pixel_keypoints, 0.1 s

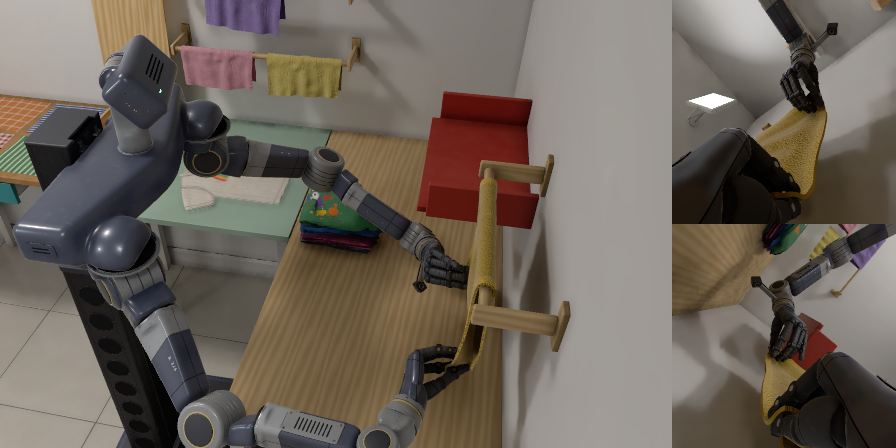R 221 255 1117, 94 -22 27, -35 -61 71, 0, tips 13 42 126, 22 51 126, 2 51 127, -13 47 122, -28 49 109. L 272 119 1284, 75 23 -62, 66 -17 73, 0, tips 15 -37 125, 22 -51 126, 3 -47 126, -12 -47 122, -28 -88 110. Base. Camera 1982, 0 -77 -64

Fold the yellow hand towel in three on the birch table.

R561740500624717500619704500t506539481i497478489m504486493r500501500l500500500 L582560500t504464481i497520491m502510494r500499500l500499500
